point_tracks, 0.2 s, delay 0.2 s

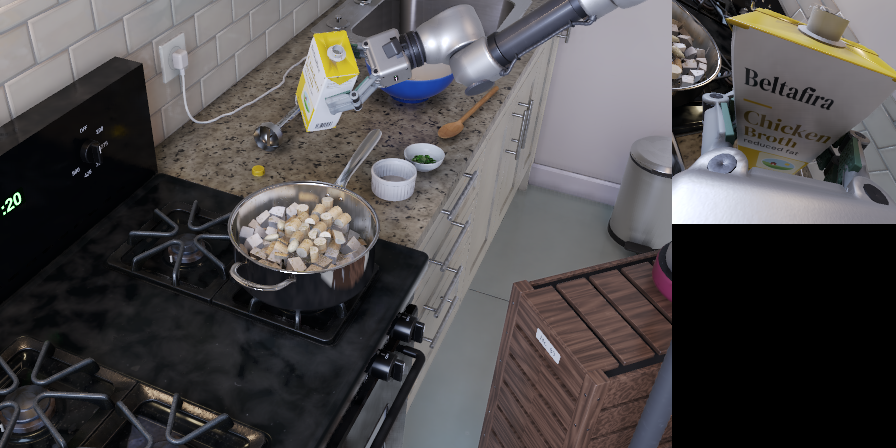R -18 -253 1365, -94 32 7, -29 -91 30, 85. Camera 879, 2 -79 -61
0: (389.2, 56.9, 1.357)
1: (333.4, 105.7, 1.350)
2: (316.4, 54.9, 1.381)

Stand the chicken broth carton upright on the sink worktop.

0: (408.7, 37.9, 1.444)
1: (359.3, 83.4, 1.424)
2: (340.5, 45.0, 1.471)
